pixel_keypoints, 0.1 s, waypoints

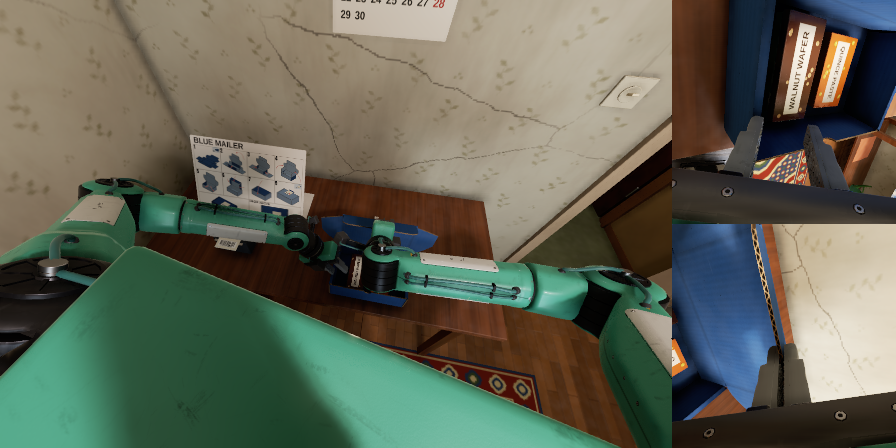R 119 9 695, 16 -37 92, 11 -92 -39, 2. L 5 138 793, 53 56 64, 83 -17 -54, 38. Base. Head 22 55. Camera 829, 1 -58 -82

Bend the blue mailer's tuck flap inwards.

R539556543541512514543506514 L478539508510567504491569510 B500500500 E499500
